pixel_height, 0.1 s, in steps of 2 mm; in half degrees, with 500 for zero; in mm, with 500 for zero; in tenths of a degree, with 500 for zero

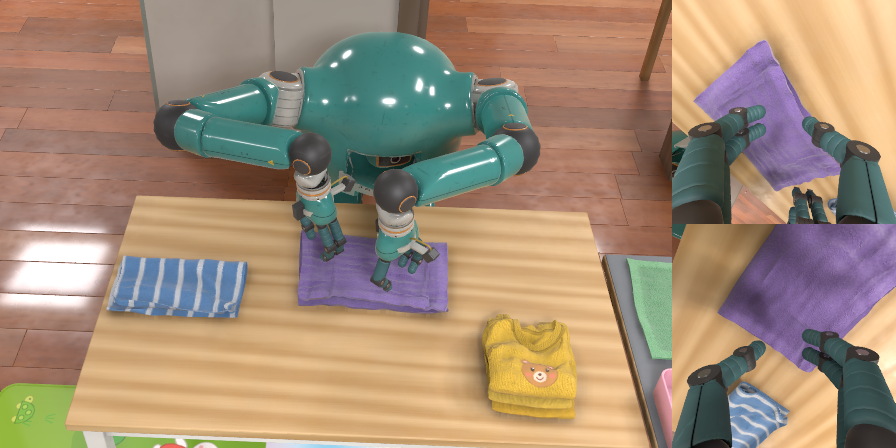R -9 1125 1158, 7 99 11, 61 4 -79, 40, tips 0 -29 145, 12 28 146, -12 28 147. L 133 1122 1075, 9 98 16, -66 18 -73, 40, tips 0 29 145, 12 -28 147, -12 -28 147. Base. Camera 1993, 1 68 73, 100 -2 0

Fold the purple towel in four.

R321236434496486496499t500500500i500500500m500500500 L387272435498515500499t500500500i500500500m500500500 B500500500
